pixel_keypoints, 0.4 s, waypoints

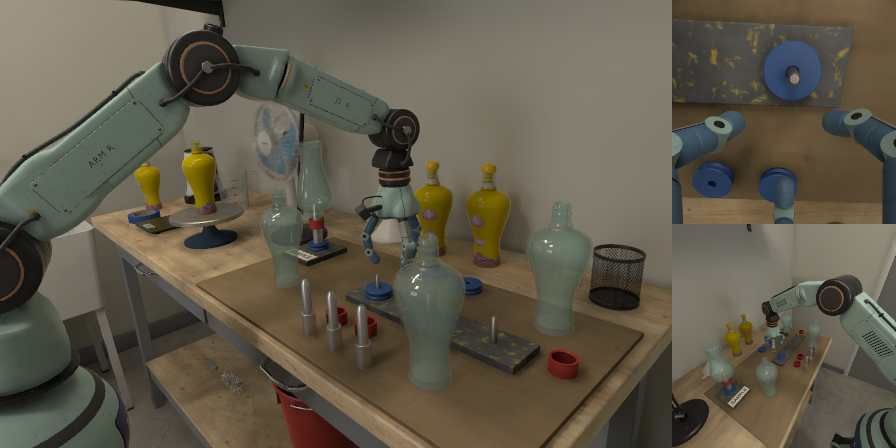R 122 67 893, 7 96 29, -22 -26 94, 68, tips 0 -42 146, 37 21 146, -37 21 147. Base. Camera 419, -7 -95 -29

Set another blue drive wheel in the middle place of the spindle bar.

R558462501569561497552538503t500500500i500500500m500500500 B561461540
